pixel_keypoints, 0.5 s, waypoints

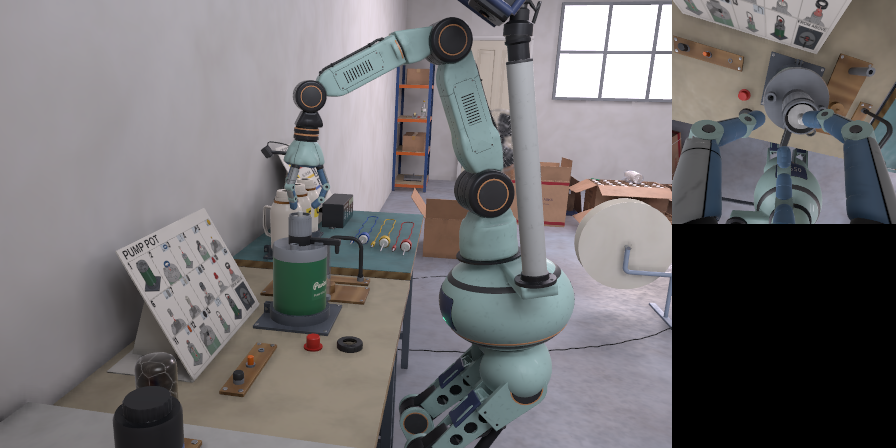R -85 -53 1362, -9 97 23, 43 -17 89, 49, tips 0 -33 146, 28 16 146, -28 16 146. Base. Camera 582, 2 -97 -24

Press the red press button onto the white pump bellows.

R489418469469492454470488457t500503501i498499501m502499501 B500500500
